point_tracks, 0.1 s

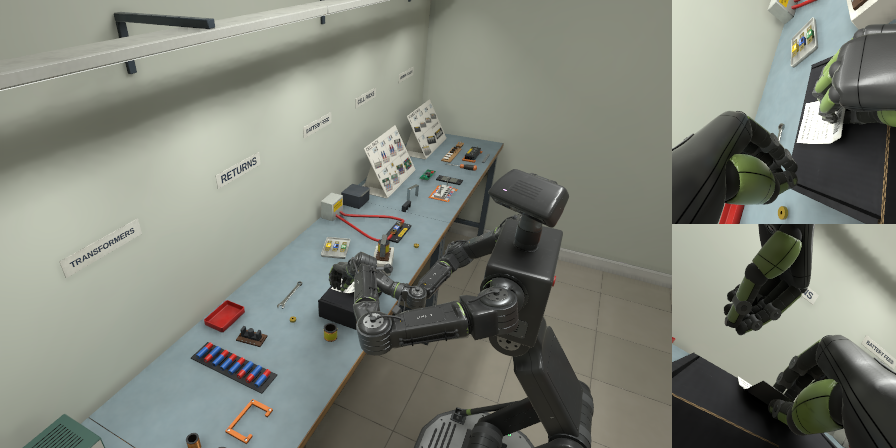R 83 232 1711, -72 29 63, -49 -85 -17, 1, tips 15 39 125, 21 55 125, 3 55 127, -12 55 121, -27 53 109. L 24 225 1631, -28 81 52, 24 58 -78, 0, tips 15 -44 124, 21 -55 125, 4 -50 126, -12 -51 122, -28 -53 109. Base. Camera 1185, -1 -86 -52
0: (382.8, 278.4, 1.636)
1: (358.7, 287.8, 1.713)
2: (356.0, 283.1, 1.709)
3: (0.015, 0.039, 0.125)
4: (0.021, 0.055, 0.125)
5: (0.003, 0.055, 0.127)
6: (-0.012, 0.055, 0.121)
7: (-0.027, 0.053, 0.109)
10: (351.8, 260.5, 1.568)
11: (342.4, 288.5, 1.623)
12: (341.0, 284.7, 1.638)
13: (0.015, -0.044, 0.124)
14: (0.021, -0.055, 0.125)
15: (0.004, -0.050, 0.126)
16: (-0.012, -0.051, 0.122)
17: (-0.028, -0.053, 0.109)
base: (0.000, 0.000, 0.000)

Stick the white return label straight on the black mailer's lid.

0: (382.7, 278.1, 1.636)
1: (360.0, 289.9, 1.714)
2: (354.4, 280.4, 1.707)
3: (0.015, 0.026, 0.124)
4: (0.021, 0.064, 0.125)
5: (0.003, 0.066, 0.126)
6: (-0.012, 0.064, 0.121)
7: (-0.027, 0.063, 0.109)
10: (352.8, 257.8, 1.604)
11: (344.0, 283.7, 1.668)
12: (343.9, 279.7, 1.684)
13: (0.015, -0.048, 0.123)
14: (0.021, -0.052, 0.125)
15: (0.004, -0.049, 0.125)
16: (-0.012, -0.050, 0.122)
17: (-0.028, -0.052, 0.109)
